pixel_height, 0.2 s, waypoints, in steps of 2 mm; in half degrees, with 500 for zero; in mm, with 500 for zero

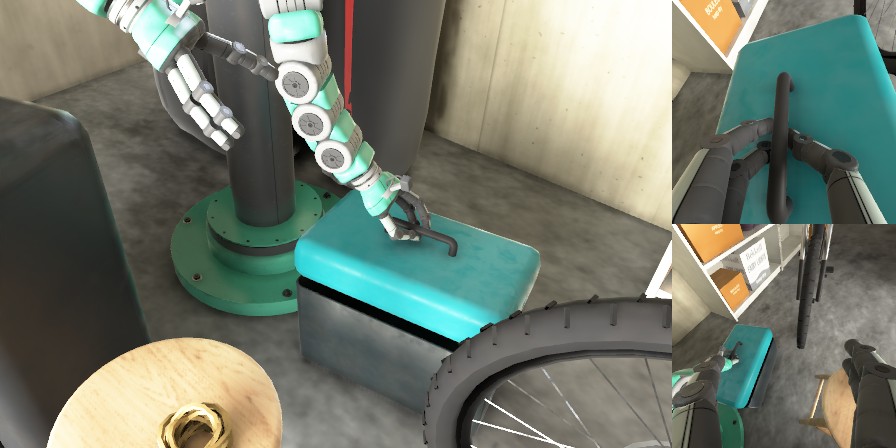R -104 326 634, 75 64 -15, -23 4 -97, 126, tips 0 -75 146, 12 74 147, -12 74 147. L 163 743 878, 65 74 -16, -49 25 -84, 0, tips 0 6 144, 12 -16 146, -12 -1 144. Camera 1114, 0 63 77, 100 0 0

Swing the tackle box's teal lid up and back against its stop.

R248098394 L420224191488501507501t500479486i500521491m500515492
